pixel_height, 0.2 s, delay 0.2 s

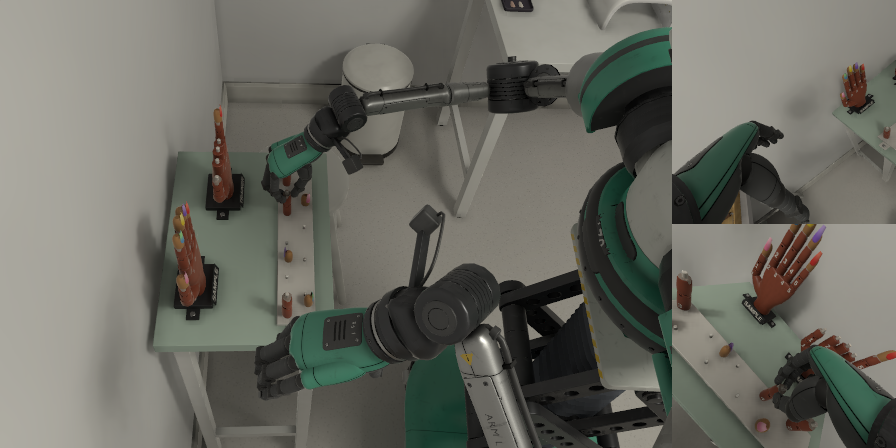R -26 950 737, -2 100 3, -96 -1 -29, 10, tips 15 34 124, 24 59 125, 6 59 125, -10 40 63, -21 40 58. L 31 648 265, 0 100 0, 100 0 -5, 96, tips 15 12 123, 21 -106 124, 4 -106 125, -13 -107 122, -28 -104 102. Base. Camera 1023, 6 82 57, 100 -7 0

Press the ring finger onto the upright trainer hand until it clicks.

R283171129500497501490t501512497i499494498m499493497r500500495l500500497 B500500500
